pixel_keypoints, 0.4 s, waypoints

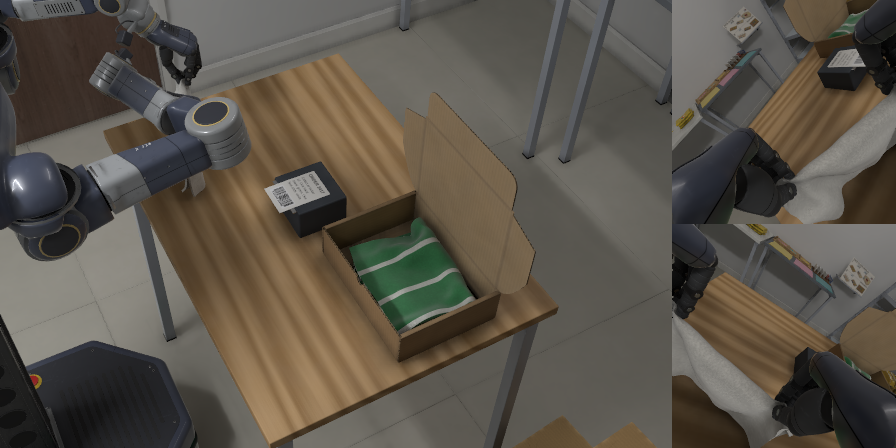R -299 -178 1796, 2 63 78, 95 -25 18, 0, tips 14 39 125, 17 55 127, 3 52 125, -12 47 122, -28 49 109. L -329 -316 1917, 3 68 73, -100 4 0, 0, tips 15 -37 124, 19 -53 126, 3 -49 125, -13 -47 122, -28 -49 109. Base. Camera 1380, 0 -66 -75

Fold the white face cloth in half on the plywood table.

R351291495356359495364354497t504529487i502480492m502493497r500500500l500500500 L321209490328280491337276492t503474489i500519492m501507496r500499500l500499500 B500500500
